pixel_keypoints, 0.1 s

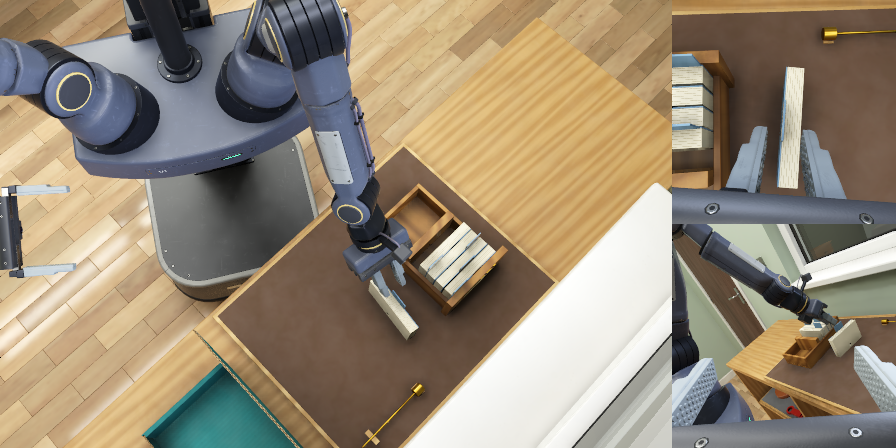R -423 7 1074, 99 -6 10, 6 100 7, 110. L 102 110 1265, 31 68 66, -81 56 -19, 26. Base. Camera 1369, 0 -33 -94

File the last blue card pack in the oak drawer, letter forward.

R151513500225442500232566500 L537527505545603504565581504
